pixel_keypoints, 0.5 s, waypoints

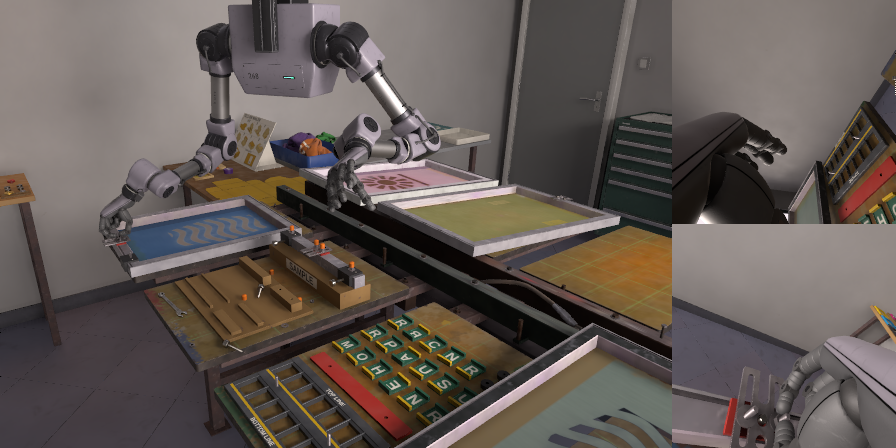R -677 41 1626, 1 93 37, -98 7 -17, 0, tips 15 36 108, 22 55 110, 5 44 64, -12 43 57, -28 39 52. L 38 -42 1164, 30 91 -30, 71 0 70, 96, tips 15 12 123, 26 -105 124, 5 -106 125, -16 -106 122, -40 -102 103. Base. Camera 668, 0 -93 -36

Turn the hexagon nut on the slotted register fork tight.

R276464500286519500279519501t506526483i498477481m500501499r500500499l500501499 B500500500
